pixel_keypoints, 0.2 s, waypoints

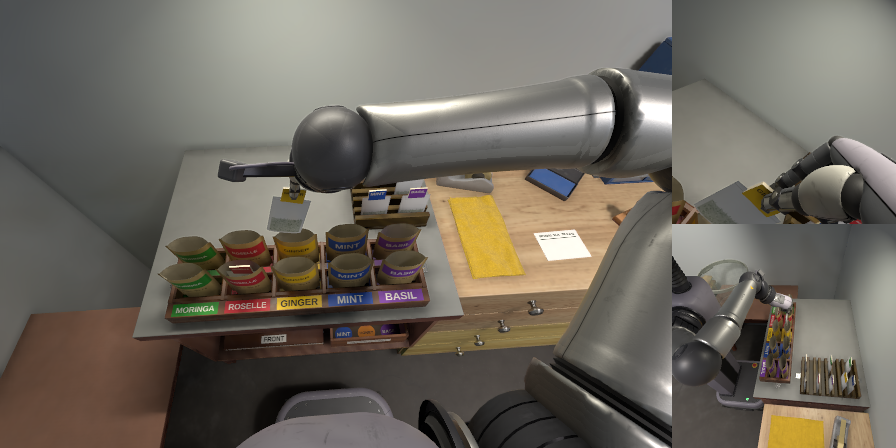R -61 -49 451, -27 54 80, 2 -83 56, 0, tips 13 36 105, 14 48 106, 5 38 55, -9 35 48. Base. Head -4 57. Camera 594, 0 -54 -84

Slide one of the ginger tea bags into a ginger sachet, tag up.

R475351503458457499459438505t501512496i501488496m500500500r500500500 B500500500
